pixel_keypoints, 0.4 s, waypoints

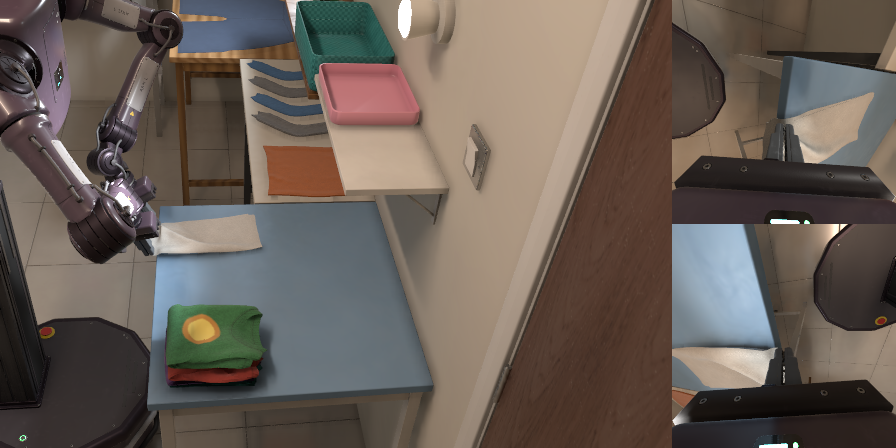R -461 64 1729, 15 56 81, -98 18 6, 2. L -468 -2 1815, 44 71 55, 89 -44 -14, 2. Base. Camera 1203, 9 -77 -63

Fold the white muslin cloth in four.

R291497499317536499305539500 L285450502322494499313502501 B500500500
